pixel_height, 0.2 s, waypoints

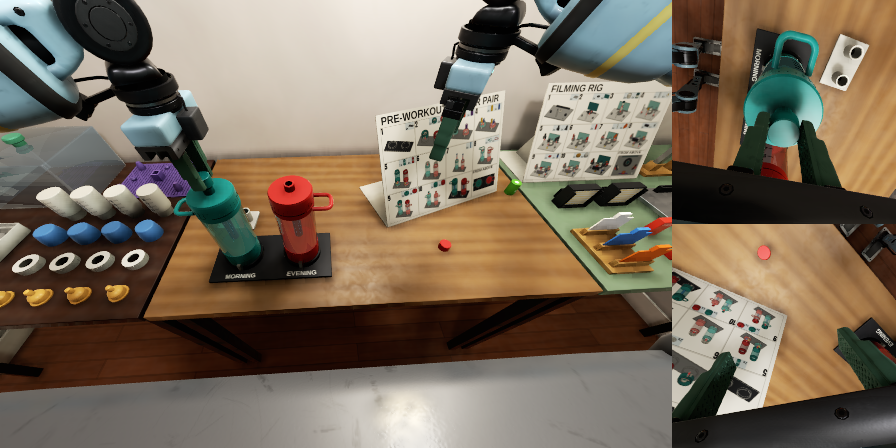R 198 213 375, 0 100 0, -52 0 -85, 98. L -238 253 314, 1 100 0, -6 0 100, 28. Base. Camera 519, 0 77 63, 100 0 0

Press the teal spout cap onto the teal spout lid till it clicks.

R445137306 L200178263500500500490 B500500500
